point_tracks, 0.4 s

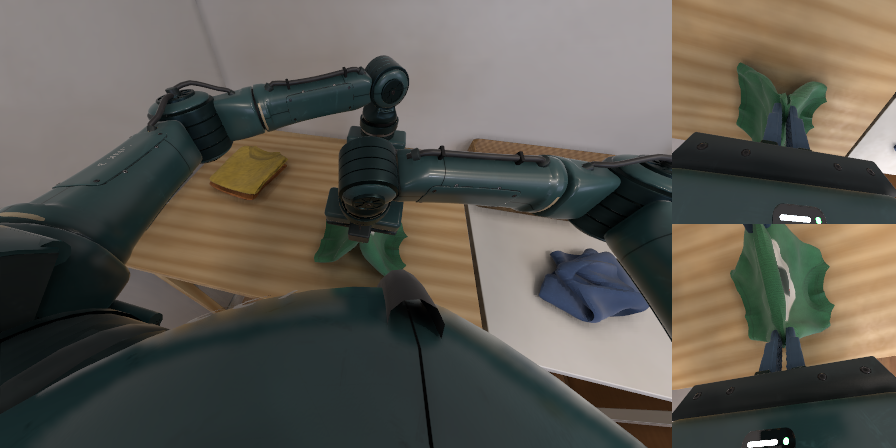R 50 10 439, 8 31 95, 98 17 -14, 7. L 80 -100 526, 1 61 79, 98 16 -13, 8. Base. Head 14 53. Camera 1275, 0 -61 -79
0: (363.0, 204.6, 0.326)
1: (353.6, 227.0, 0.441)
2: (367.5, 229.4, 0.437)
10: (376.0, 132.9, 0.431)
11: (374.8, 181.2, 0.524)
12: (363.0, 179.6, 0.528)
base: (0.000, 0.000, 0.000)
head: (0.248, 0.919)

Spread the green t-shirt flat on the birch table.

0: (364.1, 195.3, 0.312)
1: (354.2, 220.9, 0.428)
2: (368.4, 223.3, 0.424)
10: (377.7, 123.7, 0.418)
11: (375.9, 174.9, 0.511)
12: (364.3, 173.3, 0.515)
